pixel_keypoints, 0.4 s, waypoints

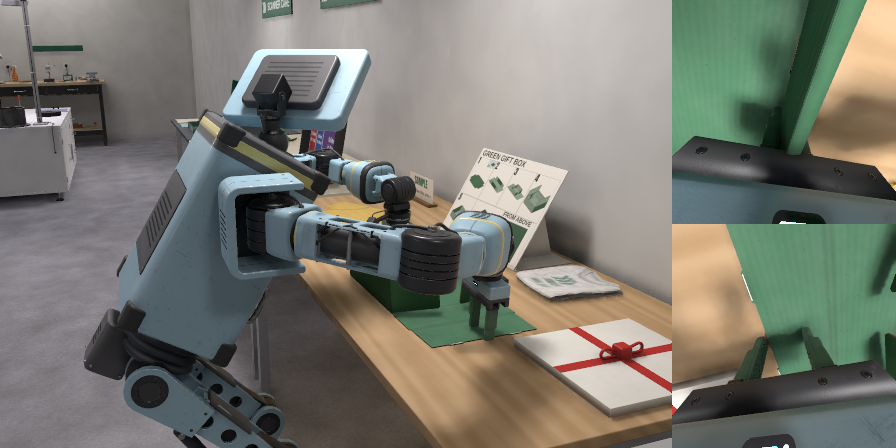R 308 219 1368, -1 94 35, -31 -33 89, 50. L 165 110 1764, 1 96 29, -33 -27 90, 9. Base. Camera 1404, -1 -96 -27

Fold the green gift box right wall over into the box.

R648579501652668500635643500 L560502499557561499560565504 B500500500
